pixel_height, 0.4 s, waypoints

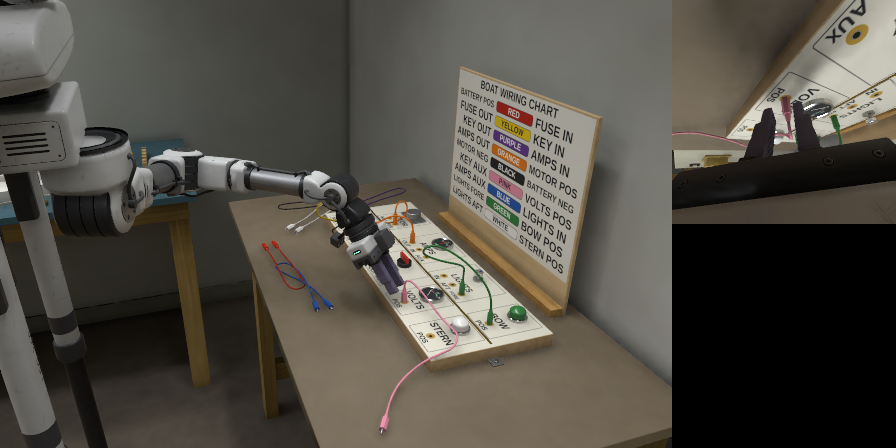R 114 633 1026, 50 83 -25, 45 0 89, 23. Base. Camera 700, 0 43 90, 100 1 0

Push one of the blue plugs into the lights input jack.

R382275092506467519500 B500500500
